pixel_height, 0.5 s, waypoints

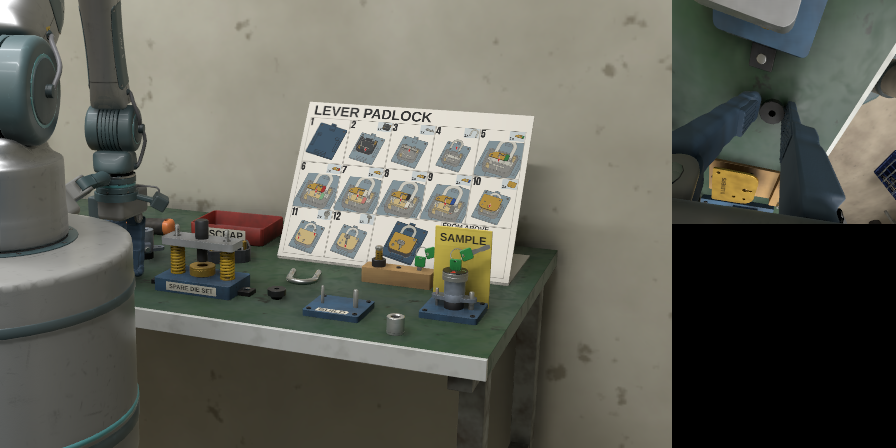R -348 506 1611, 0 100 0, -35 0 -94, 30. Base. Camera 518, 0 25 97, 100 -1 0

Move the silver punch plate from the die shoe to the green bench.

R118266032500500500506
